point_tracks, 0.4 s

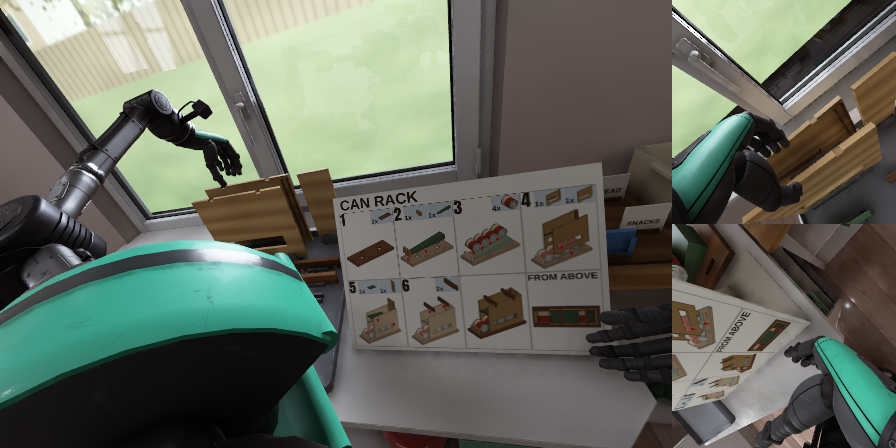R 348 139 368, -87 24 44, 50 53 69, 96, tips 15 -12 123, 21 106 124, 4 106 125, -13 107 122, -28 104 102. L -267 -120 715, 25 81 53, -24 58 -78, 48, tips 15 -16 124, 21 -78 125, 4 -78 125, -13 -79 122, -27 -81 109. Base. Head 63 27. Camera 520, -25 -80 -54
0: (742.5, 322.4, 0.316)
1: (611.8, 317.2, 0.328)
2: (597.8, 341.8, 0.408)
3: (0.015, -0.012, 0.123)
4: (0.021, 0.106, 0.124)
5: (0.004, 0.106, 0.125)
6: (-0.013, 0.107, 0.122)
7: (-0.028, 0.104, 0.102)
10: (205.4, 127.9, 0.652)
11: (221.3, 181.4, 0.689)
12: (235.6, 169.3, 0.742)
13: (0.015, -0.016, 0.124)
14: (0.021, -0.078, 0.125)
15: (0.004, -0.078, 0.125)
16: (-0.013, -0.079, 0.122)
17: (-0.027, -0.081, 0.109)
base: (0.000, 0.000, 0.000)
head: (1.106, 0.463)

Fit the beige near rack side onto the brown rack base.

0: (742.7, 322.5, 0.316)
1: (612.0, 317.2, 0.328)
2: (597.9, 341.8, 0.408)
10: (205.5, 138.7, 0.660)
11: (221.2, 190.9, 0.699)
12: (236.0, 177.9, 0.751)
14: (0.021, -0.079, 0.125)
15: (0.004, -0.079, 0.125)
17: (-0.028, -0.081, 0.109)
